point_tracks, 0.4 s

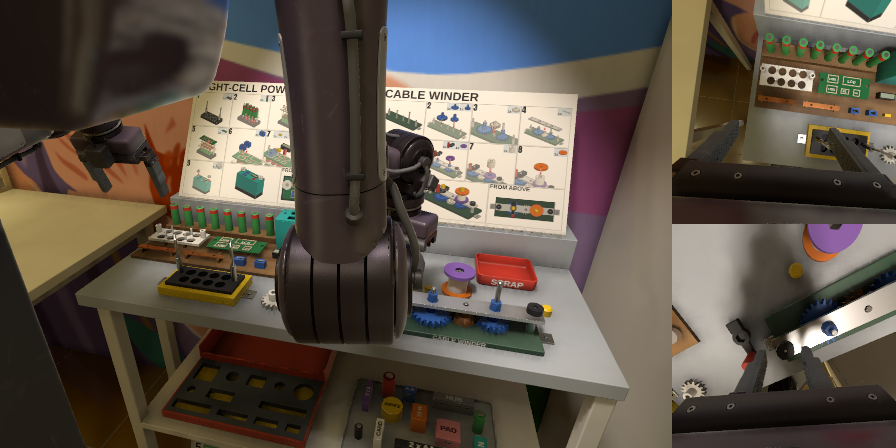R 99 87 690, -1 90 43, 81 26 -52, 42. L -382 -70 774, 6 70 71, 98 8 -17, 110. Base. Camera 457, 1 -90 -43
0: (399.1, 209.4, 0.638)
1: (377.6, 268.9, 0.706)
2: (410.5, 280.8, 0.674)
10: (103.4, 131.1, 0.689)
11: (164.0, 188.3, 0.764)
12: (101.9, 183.5, 0.785)
base: (0.000, 0.000, 0.000)

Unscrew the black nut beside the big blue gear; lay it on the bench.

0: (398.5, 220.9, 0.646)
1: (377.5, 278.6, 0.714)
2: (409.9, 291.0, 0.681)
10: (103.3, 131.1, 0.690)
11: (163.9, 188.3, 0.764)
12: (101.9, 183.5, 0.785)
